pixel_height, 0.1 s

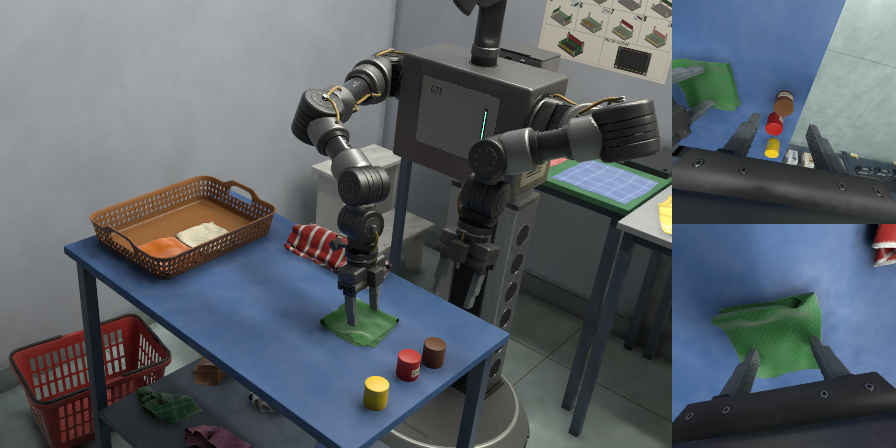R 121 918 1347, 11 99 -8, 62 0 79, 70. L 286 800 1256, -18 97 -19, 73 0 -69, 64. Base. Camera 947, 3 47 88, 100 -7 0

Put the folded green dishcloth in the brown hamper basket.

R362313024 B500500500
